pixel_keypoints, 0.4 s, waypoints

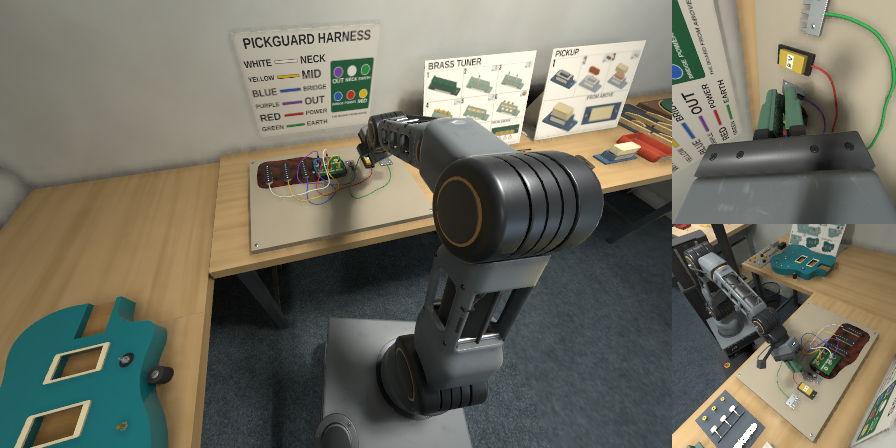R 101 -223 677, -5 -10 99, 45 89 11, 8. Base. Camera 493, 0 -61 -79

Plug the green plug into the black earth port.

R534349518520379515519388505 B501500500
